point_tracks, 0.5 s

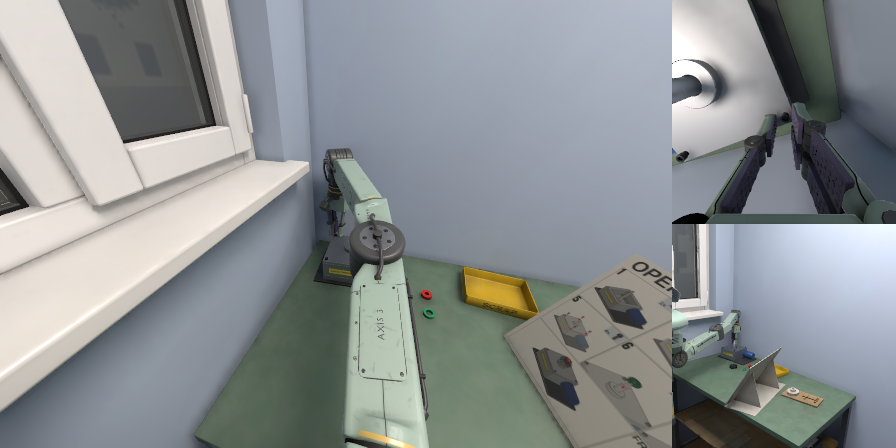R 3 23 806, -2 85 53, -82 -31 47, 16. Base. Camera 535, 0 -86 -51
0: (336.8, 198.4, 0.743)
1: (340.3, 231.4, 0.797)
2: (331.7, 228.0, 0.814)
base: (0.000, 0.000, 0.000)

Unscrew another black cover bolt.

0: (338.1, 199.4, 0.738)
1: (336.6, 233.6, 0.786)
2: (337.4, 227.9, 0.817)
